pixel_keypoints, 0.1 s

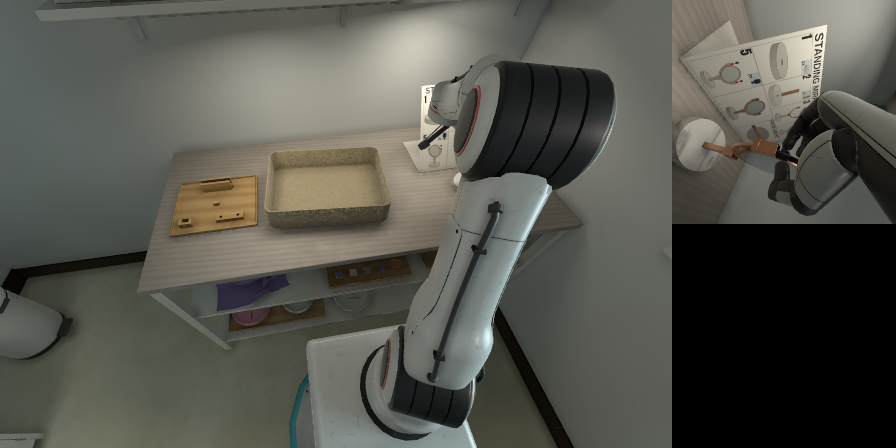R 442 -268 835, 79 37 49, -1 -79 61, 8, tips 24 45 154, 25 88 157, 9 61 105, -14 57 94, -30 56 84. Base. Camera 1526, 0 -60 -80

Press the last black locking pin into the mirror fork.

R622333500645370503643363497t500500500i500500500m500500500r500501500l500501499 B500500500
